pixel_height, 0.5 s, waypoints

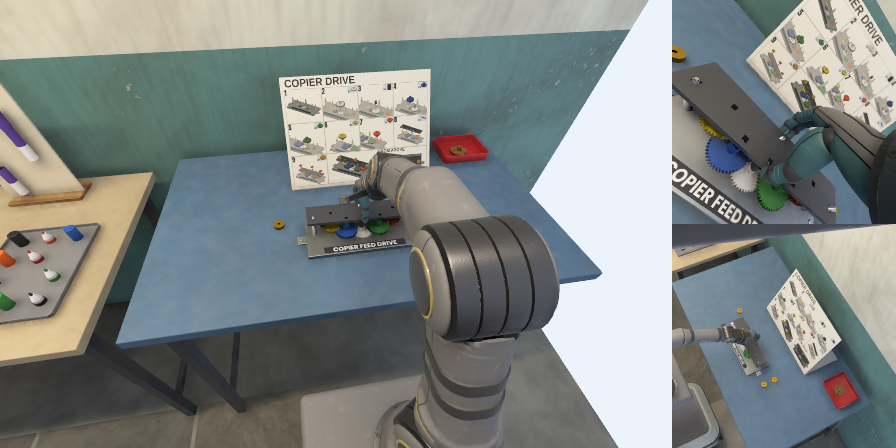R 63 503 524, 0 100 0, -15 0 99, 53, tips 13 8 105, 20 73 105, 6 73 105. Base. Head -9 47. Camera 573, 0 73 69, 100 0 0

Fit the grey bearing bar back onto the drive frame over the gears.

R361210064500500500486t500502500i500499500m500499500 B500500500
